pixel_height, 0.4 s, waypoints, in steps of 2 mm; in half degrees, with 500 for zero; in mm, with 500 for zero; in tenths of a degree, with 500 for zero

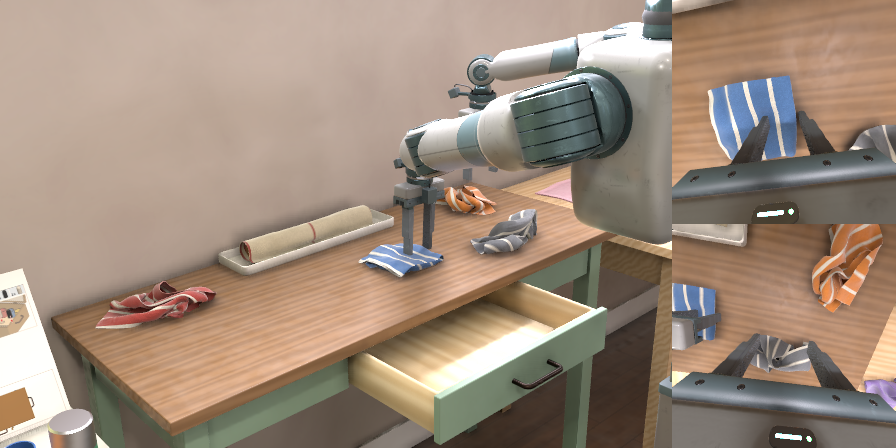R 349 594 1976, 0 100 0, 77 0 63, 88. L 172 738 1830, -4 100 -2, 77 4 63, 55. Base. Camera 1622, -1 34 94, 100 4 0

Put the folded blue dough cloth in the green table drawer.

R480170514 L417246442 B500500500
